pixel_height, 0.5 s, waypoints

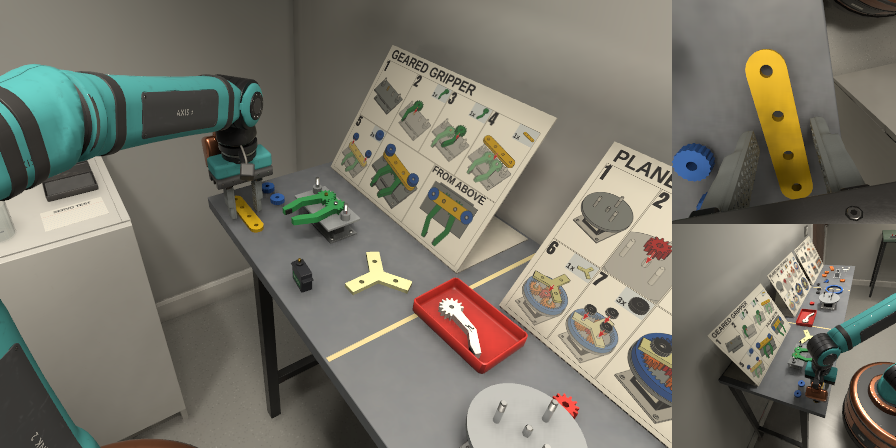R -166 551 767, 0 100 0, -84 0 -54, 42. Camera 568, 2 61 79, 100 -3 0

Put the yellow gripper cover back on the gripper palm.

R244209012500500500475
